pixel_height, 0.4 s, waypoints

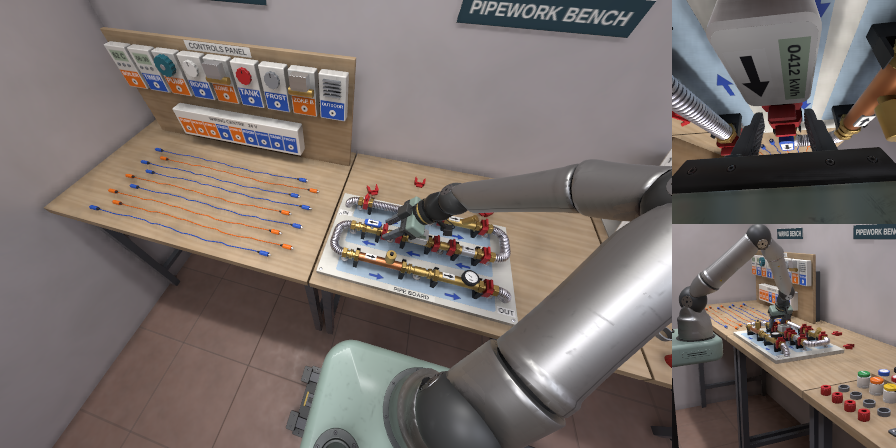R 162 634 446, -56 81 17, -28 0 -96, 48. Base. Camera 707, 0 81 59, 100 0 0

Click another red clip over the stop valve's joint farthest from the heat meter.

R397215128501496491504 B500500500
